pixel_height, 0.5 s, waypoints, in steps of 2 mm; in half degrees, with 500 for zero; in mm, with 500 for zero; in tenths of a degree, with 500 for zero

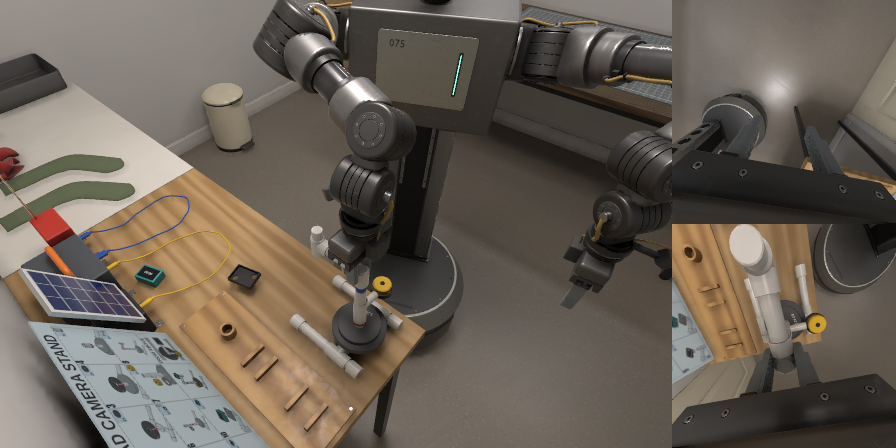R 28 587 426, -1 100 0, 67 0 75, 27. L 434 643 418, 0 100 0, -59 0 -81, 60. Base. Camera 1587, -2 73 68, 100 2 0

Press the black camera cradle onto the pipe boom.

R358269502500499500515 L572288472501500501500 B499500500
